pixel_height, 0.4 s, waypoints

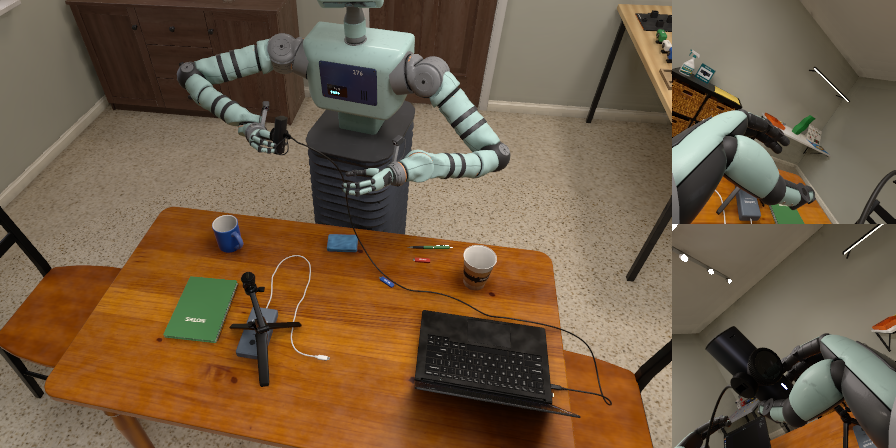R -189 773 1114, 83 -2 -55, -53 -31 -79, 29, tips 13 16 104, 19 57 105, 3 57 105. L 0 805 996, -99 8 13, 14 16 98, 52, tips 13 -7 105, 17 -71 105, 3 -71 105. Base. Camera 1151, -3 69 72, 100 4 0

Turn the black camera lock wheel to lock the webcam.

R280127427490510517485t505533488i498480493m500488495 L377186338511476515501t500500500i500500500m500500500 B500500500
